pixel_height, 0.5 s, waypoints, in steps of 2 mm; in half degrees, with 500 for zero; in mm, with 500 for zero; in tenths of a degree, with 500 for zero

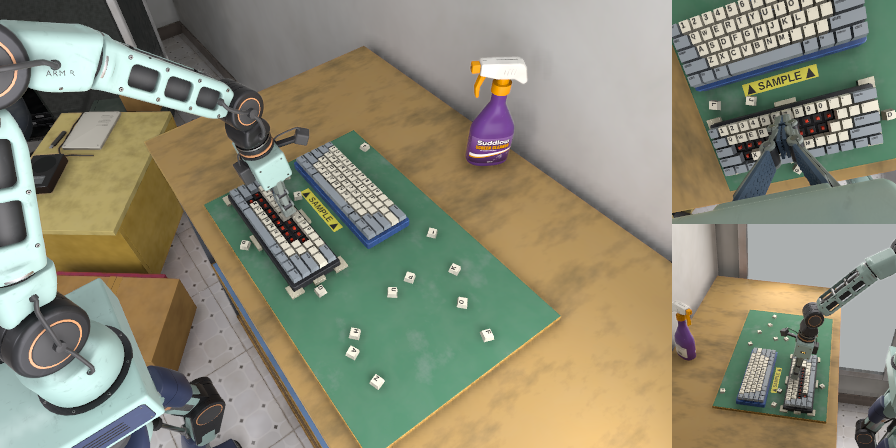R -160 724 645, 12 99 9, 55 1 -84, 0. Base. Camera 1754, -6 77 63, 100 8 0

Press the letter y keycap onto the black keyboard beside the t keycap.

R286205516498500501501 B500500500
